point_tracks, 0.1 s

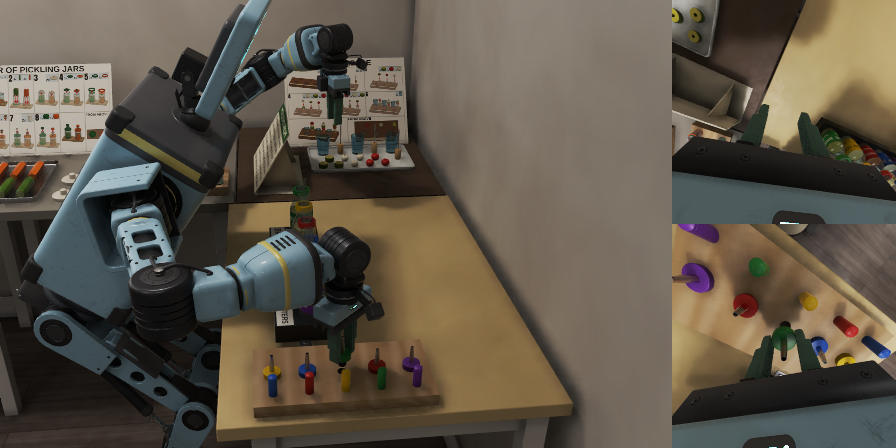R 11 232 1278, -1 89 46, -62 35 -70, 31. L -4 -286 1864, -1 89 45, 33 43 -84, 42. Base. Camera 861, 1 -89 -46
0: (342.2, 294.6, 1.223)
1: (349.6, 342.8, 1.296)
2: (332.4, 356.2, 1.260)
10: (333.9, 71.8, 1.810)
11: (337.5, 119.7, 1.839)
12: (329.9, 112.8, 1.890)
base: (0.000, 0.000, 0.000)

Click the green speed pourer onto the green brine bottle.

0: (340.7, 267.9, 1.224)
1: (342.7, 321.3, 1.286)
2: (335.9, 326.3, 1.273)
10: (333.9, 71.8, 1.810)
11: (337.5, 119.7, 1.838)
12: (329.9, 112.8, 1.890)
